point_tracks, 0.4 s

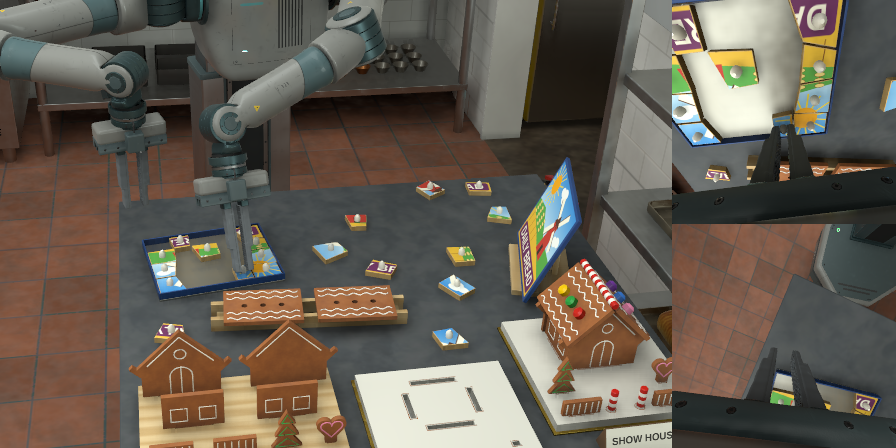R -388 -48 1922, -3 85 52, 90 -21 39, 22. L -171 73 1817, 13 98 15, 93 -17 33, 11. Base. Camera 1048, 3 -85 -52
0: (129.6, 142.7, 1.859)
1: (123.7, 200.3, 1.914)
2: (145.1, 196.0, 1.930)
10: (232.6, 198.6, 1.798)
11: (250.0, 261.6, 1.822)
12: (233.7, 264.7, 1.812)
base: (0.000, 0.000, 0.000)

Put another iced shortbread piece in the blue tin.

0: (129.5, 142.5, 1.860)
1: (123.7, 200.2, 1.914)
2: (145.0, 195.9, 1.930)
10: (233.2, 200.0, 1.800)
11: (254.4, 262.1, 1.826)
12: (230.2, 266.8, 1.810)
